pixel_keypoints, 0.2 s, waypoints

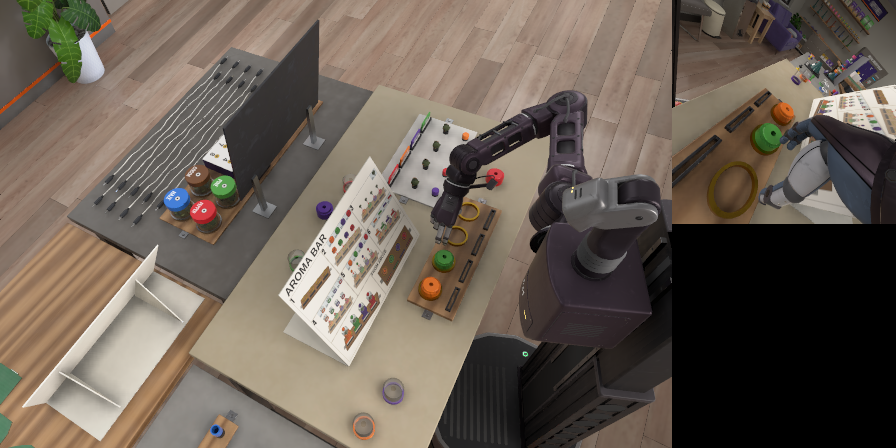R 294 17 1304, 8 54 84, -49 75 -44, 60, tips 12 3 105, 20 75 105, 5 76 105, -8 34 55, -18 33 50. Base. Camera 1201, -8 -54 -83

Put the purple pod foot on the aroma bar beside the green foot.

R615468501615492499604524502t500500500i500500500m500500500r500500499l500500500 B499458499
